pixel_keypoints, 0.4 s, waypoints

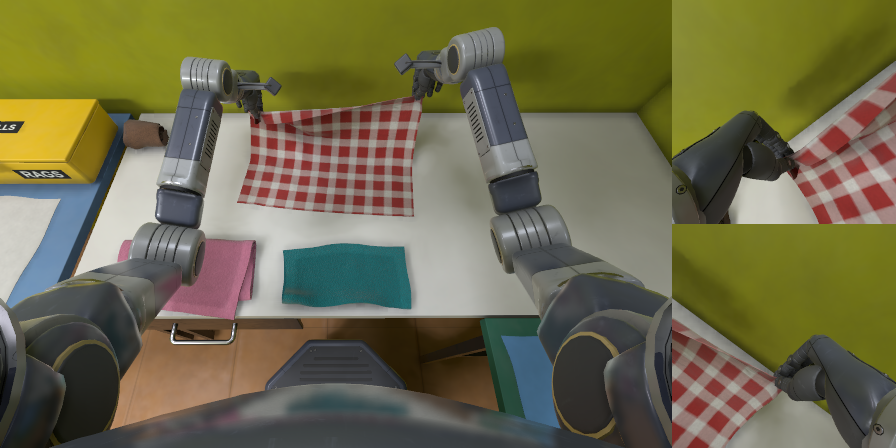R 193 -304 715, -1 33 94, -7 -94 33, 0, tips 16 45 124, 21 52 126, 5 48 125, -12 47 121, -28 49 110. L -194 -283 755, 1 34 94, -7 94 -34, 0, tips 14 -37 125, 20 -50 126, 3 -52 126, -13 -48 122, -28 -49 109. Base. Head 0 62. Camera 1439, 0 -47 -88

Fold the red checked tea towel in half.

R597246489582317491580307491t502525488i498482493m500494497r500500500l500500500 L406273499420335499421326499t505464483i499520491m501510495r500499500l500500500 E500500
